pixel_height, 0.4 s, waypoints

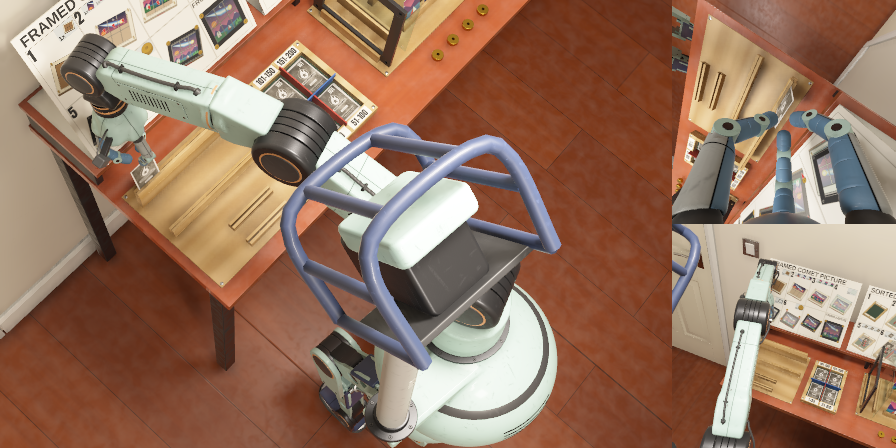R -204 1528 673, 18 97 -16, -73 24 64, 17, tips 0 -17 146, 14 8 146, -14 8 146. Base. Camera 1675, 9 94 34, 99 -10 0

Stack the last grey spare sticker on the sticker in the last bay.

R136156139500500500501t500500500i500500500m501500500 B500500500
